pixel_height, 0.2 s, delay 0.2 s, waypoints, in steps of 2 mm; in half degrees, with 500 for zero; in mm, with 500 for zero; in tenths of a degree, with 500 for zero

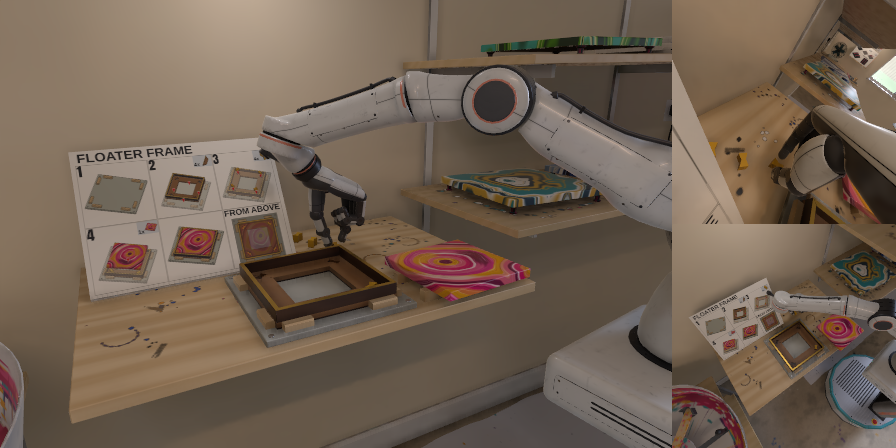R -10 361 1053, 0 100 9, 83 -5 56, 6, tips 21 46 177, 22 86 178, 9 63 106, -14 57 94, -30 55 85. Base. Camera 1240, -1 30 95, 100 2 0

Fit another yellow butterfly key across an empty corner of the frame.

R334240434499499499500t500500500i500501500m500500499r500500500l500500500 B500500500
